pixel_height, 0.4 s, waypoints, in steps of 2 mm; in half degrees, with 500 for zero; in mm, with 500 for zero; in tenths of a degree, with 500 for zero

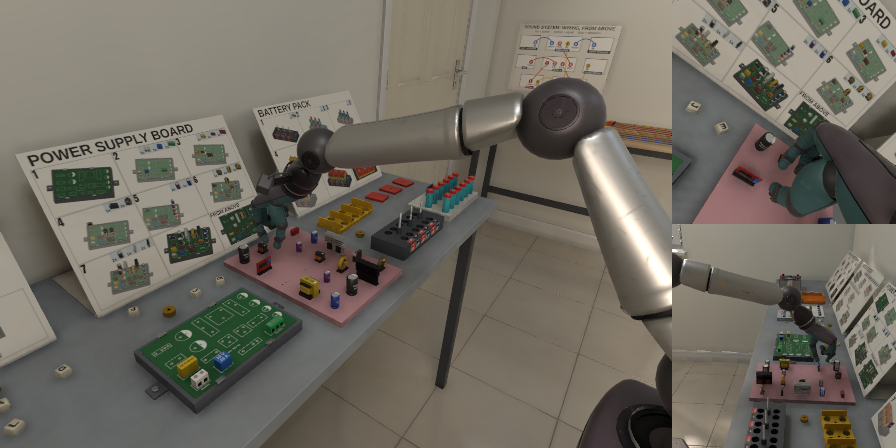R -125 401 717, -1 100 1, -79 -1 62, 8, tips 15 30 124, 15 63 125, 7 43 74, -10 40 66, -21 39 59. Base. Camera 1251, 1 45 89, 100 -2 0

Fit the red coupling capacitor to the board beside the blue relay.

R291217422500499500501t500500500i500500500m500500500r500500500l501500499 B500500500
